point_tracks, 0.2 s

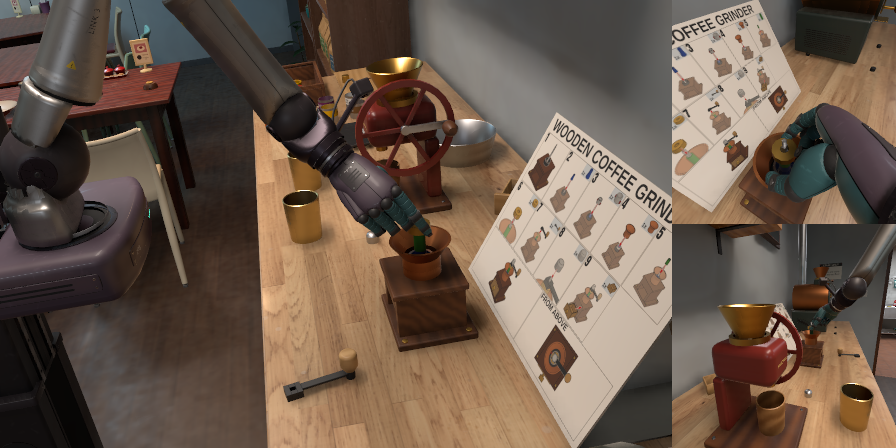R 116 -6 995, 65 56 51, 32 41 -85, 25, tips 16 22 125, 16 80 126, 6 43 74, -10 40 66, -21 39 59. Base. Camera 1555, -12 -88 -47
0: (362.3, 170.6, 0.934)
1: (407.3, 213.0, 1.015)
2: (420.1, 225.3, 0.976)
3: (0.016, 0.022, 0.125)
4: (0.016, 0.080, 0.126)
5: (0.006, 0.043, 0.074)
6: (-0.010, 0.040, 0.066)
7: (-0.021, 0.039, 0.059)
base: (0.000, 0.000, 0.000)

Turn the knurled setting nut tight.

0: (341.2, 175.4, 0.929)
1: (387.4, 217.6, 1.010)
2: (399.5, 229.0, 0.975)
3: (0.015, 0.021, 0.125)
4: (0.015, 0.073, 0.126)
5: (0.006, 0.044, 0.075)
7: (-0.021, 0.039, 0.060)
